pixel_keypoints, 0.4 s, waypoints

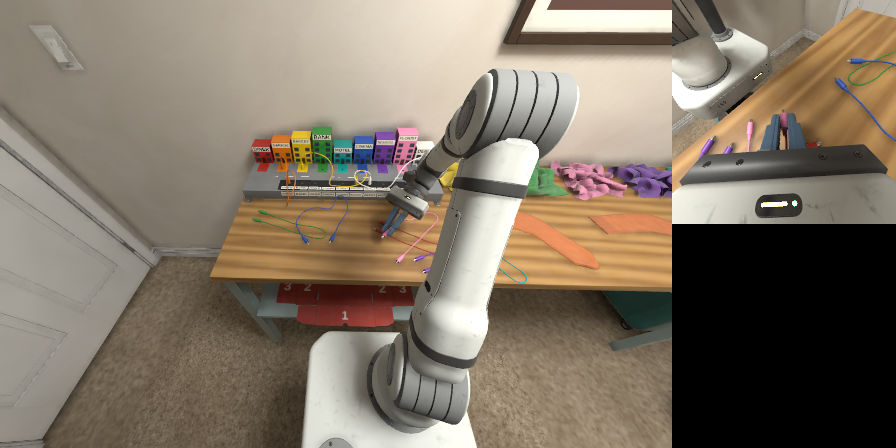R 153 18 659, -55 83 11, -71 -53 47, 10. Base. Camera 578, 0 -65 -76

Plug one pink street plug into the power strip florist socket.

R551412448538472525533467519 B500500500
